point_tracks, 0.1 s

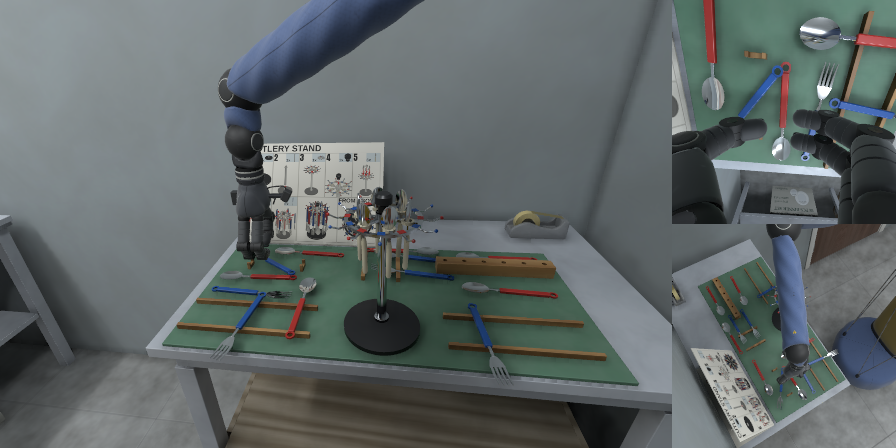R -175 64 824, 5 89 44, -11 45 -89, 27, tips 0 -31 159, 15 19 160, -15 19 160. Base. Camera 504, -5 -89 -44
0: (254.0, 203.8, 0.771)
1: (264.5, 245.0, 0.845)
2: (258.6, 255.2, 0.803)
3: (0.000, -0.031, 0.159)
4: (0.015, 0.019, 0.160)
5: (-0.015, 0.019, 0.160)
base: (0.000, 0.000, 0.000)

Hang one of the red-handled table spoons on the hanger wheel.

0: (254.0, 203.9, 0.771)
1: (264.1, 245.7, 0.842)
2: (258.9, 254.6, 0.806)
3: (0.000, -0.026, 0.159)
4: (0.015, 0.017, 0.160)
5: (-0.015, 0.017, 0.160)
